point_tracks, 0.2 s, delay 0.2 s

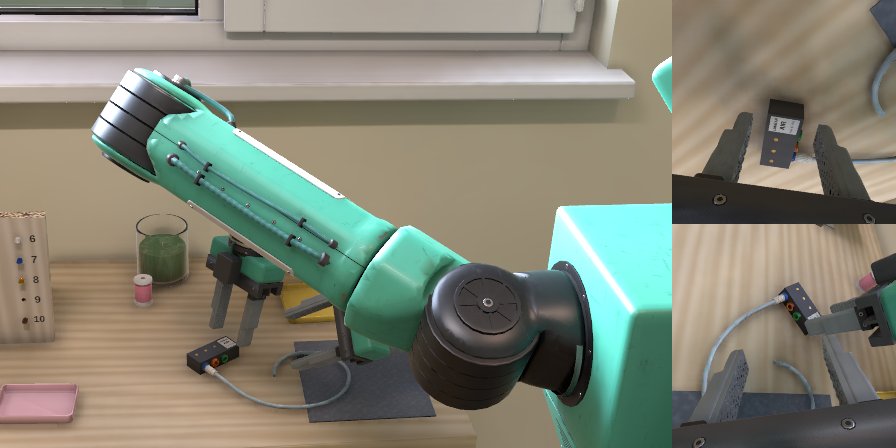R -49 151 1478, -82 33 47, -14 -91 39, 60. L -148 147 1577, -24 93 27, 69 36 -62, 50. Camera 901, 5 -89 -46
0: (373.6, 310.1, 1.422)
1: (302.0, 366.1, 1.463)
2: (294.1, 308.7, 1.494)
10: (248.9, 248.7, 1.545)
11: (246.0, 338.1, 1.556)
12: (214.5, 317.4, 1.599)

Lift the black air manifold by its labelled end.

0: (373.7, 310.3, 1.422)
1: (302.1, 366.3, 1.463)
2: (294.2, 308.9, 1.494)
10: (246.1, 264.6, 1.553)
11: (242.0, 352.9, 1.564)
12: (212.5, 333.0, 1.605)
